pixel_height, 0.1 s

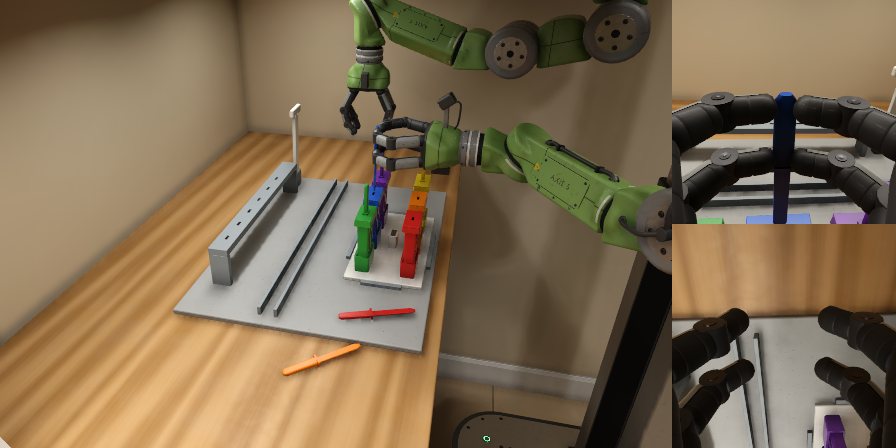R 72 411 1186, 0 100 0, 97 0 -25, 41, tips 19 -28 147, 18 29 147, -18 28 146, -18 -29 146. L 63 328 876, -95 3 31, 31 -2 95, 8, tips 18 12 129, 18 -12 130, -18 -13 131, -18 12 131. Base. Camera 549, 0 49 87, 100 0 0

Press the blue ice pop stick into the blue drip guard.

R367126139500500500499t500499499i500500500m500500500r500500500 L372143215500500500492t500496498i500509495m500510494r500489495 B500500500
